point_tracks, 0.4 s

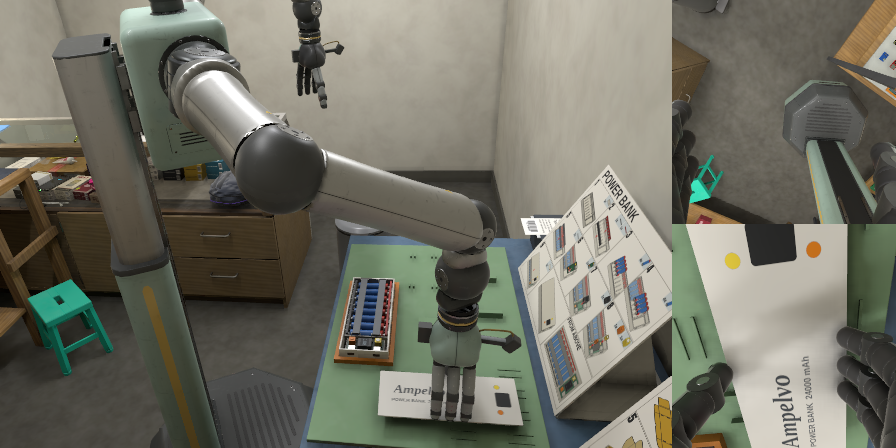R 189 273 879, 3 87 49, -17 49 -85, 78, tips 0 -48 146, 23 47 148, 0 48 148, -23 49 148. L -59 -362 1497, 7 86 50, 34 45 -83, 126, tips 0 76 145, 23 -74 147, 0 -74 147, -23 -74 147. Base. Camera 735, -7 -86 -50
0: (454.8, 332.2, 0.819)
1: (448.5, 366.3, 0.921)
2: (449.3, 411.3, 0.837)
3: (0.000, -0.048, 0.146)
4: (0.023, 0.047, 0.148)
5: (0.000, 0.048, 0.148)
6: (-0.023, 0.049, 0.148)
10: (310.2, 51.2, 1.437)
11: (322.3, 101.6, 1.437)
12: (306.5, 88.5, 1.558)
13: (0.000, 0.076, 0.145)
14: (0.023, -0.074, 0.147)
15: (0.000, -0.074, 0.147)
16: (-0.023, -0.074, 0.147)
base: (0.000, 0.000, 0.000)

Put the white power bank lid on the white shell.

0: (432.3, 295.5, 0.847)
1: (438.0, 337.3, 0.936)
2: (417.0, 366.8, 0.876)
3: (0.000, -0.032, 0.145)
4: (0.023, 0.038, 0.148)
5: (0.000, 0.037, 0.148)
6: (-0.023, 0.035, 0.147)
10: (310.1, 51.2, 1.437)
11: (322.2, 101.5, 1.437)
12: (306.4, 88.5, 1.558)
